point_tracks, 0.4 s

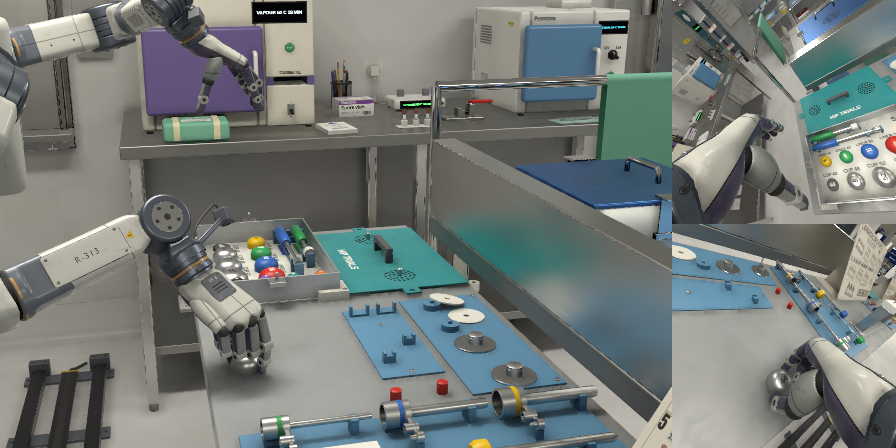R -125 189 1141, 11 90 41, 80 17 -58, 24, tips 15 20 124, 15 73 125, 6 44 69, -10 40 62, -21 40 55. L -202 -225 1552, 1 96 29, -88 14 -45, 96, tips 15 12 123, 21 -106 124, 4 -106 125, -13 -107 122, -28 -104 102. Base. Camera 526, -1 -96 -29
0: (231.5, 283.5, 1.091)
1: (234.0, 354.4, 1.154)
2: (257.1, 362.6, 1.129)
3: (0.015, 0.020, 0.124)
4: (0.015, 0.073, 0.125)
5: (0.006, 0.044, 0.069)
6: (-0.010, 0.040, 0.062)
7: (-0.021, 0.040, 0.055)
10: (225.9, 40.3, 1.518)
11: (199.6, 107.2, 1.526)
12: (257.0, 102.5, 1.578)
13: (0.015, 0.012, 0.123)
14: (0.021, -0.106, 0.124)
15: (0.004, -0.106, 0.125)
16: (-0.013, -0.107, 0.122)
17: (-0.028, -0.104, 0.102)
base: (0.000, 0.000, 0.000)

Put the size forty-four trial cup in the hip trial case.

0: (233.3, 258.2, 1.090)
1: (239.7, 332.0, 1.147)
2: (254.3, 336.7, 1.132)
3: (0.016, 0.031, 0.122)
4: (0.017, 0.061, 0.123)
5: (0.006, 0.044, 0.065)
6: (-0.010, 0.040, 0.058)
7: (-0.021, 0.040, 0.053)
